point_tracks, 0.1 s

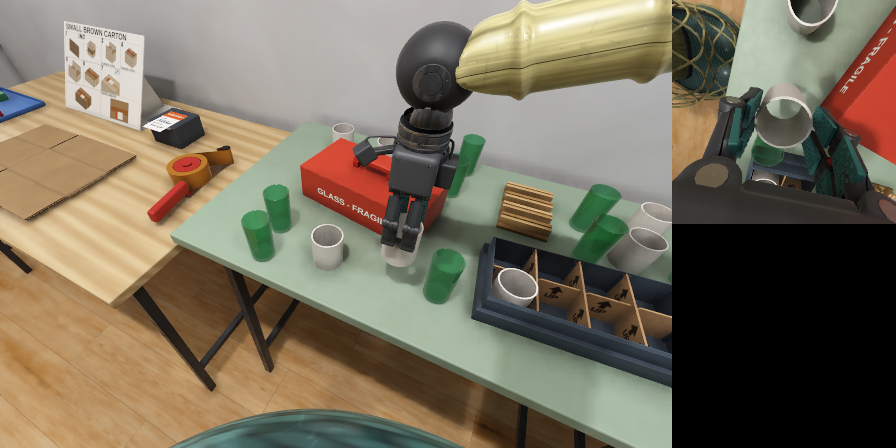R 107 0 500, 0 71 71, 39 -65 65, 57. Base. Camera 497, 0 -71 -70
0: (417.5, 157.9, 0.416)
1: (396.9, 239.9, 0.475)
2: (409.3, 207.8, 0.526)
base: (0.000, 0.000, 0.000)

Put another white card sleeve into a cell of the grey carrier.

0: (440.3, 136.4, 0.387)
1: (415.6, 226.7, 0.446)
2: (426.6, 194.2, 0.496)
